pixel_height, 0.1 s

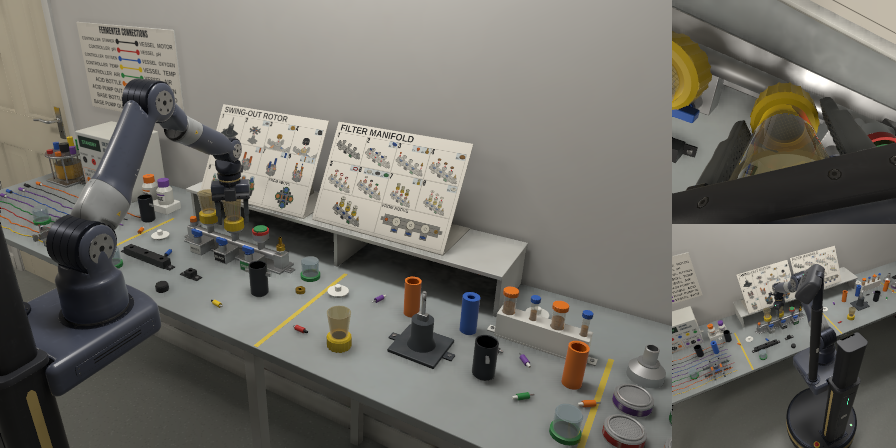R -321 736 1590, 0 100 -1, 99 0 13, 69. Base. Camera 853, 0 43 90, 100 1 0

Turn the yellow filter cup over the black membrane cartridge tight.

R232218117500489500500 B500500500
